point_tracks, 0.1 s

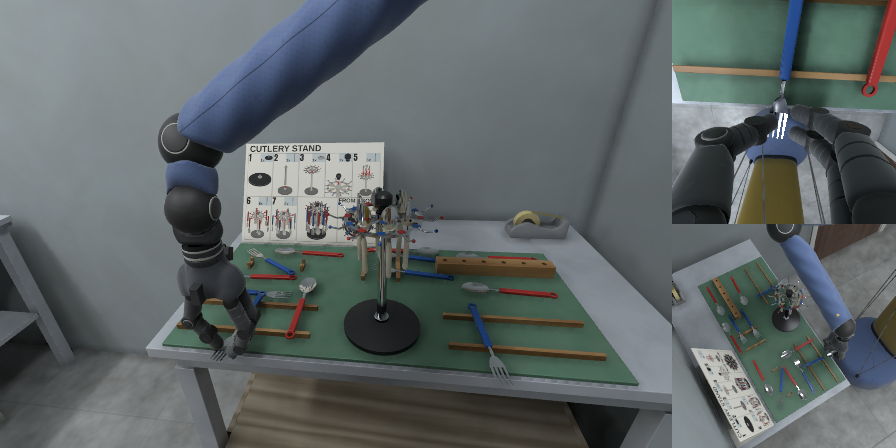R -200 212 627, 4 90 44, 99 3 -16, 14, tips 0 -19 176, 15 18 178, -15 18 178. Base. Camera 504, -5 -89 -44
0: (211.6, 286.1, 0.573)
1: (216.2, 339.1, 0.629)
2: (233.7, 340.7, 0.624)
3: (0.000, -0.019, 0.176)
4: (0.015, 0.018, 0.178)
5: (-0.015, 0.018, 0.178)
base: (0.000, 0.000, 0.000)

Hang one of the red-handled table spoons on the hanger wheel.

0: (208.8, 277.8, 0.566)
1: (213.7, 332.2, 0.622)
2: (231.6, 333.8, 0.616)
3: (0.000, -0.019, 0.177)
